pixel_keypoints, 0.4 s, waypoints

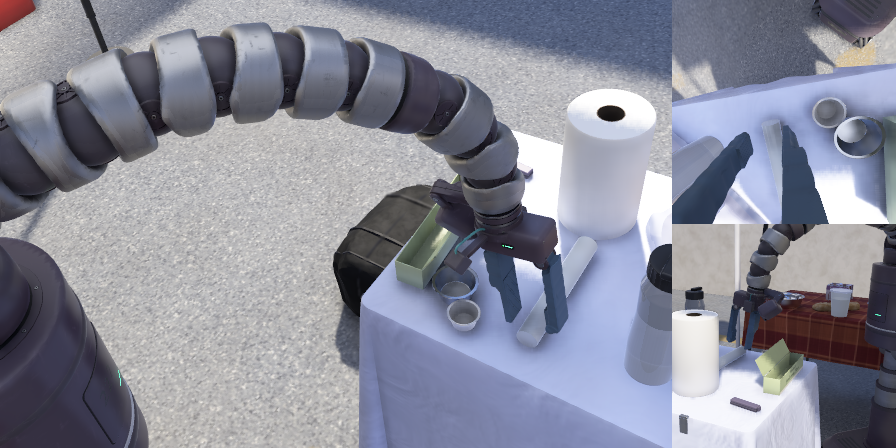R 270 129 1141, 27 75 60, -77 -21 61, 53. Camera 968, -13 -71 -70

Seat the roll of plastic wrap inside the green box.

R672563513703657515664639510
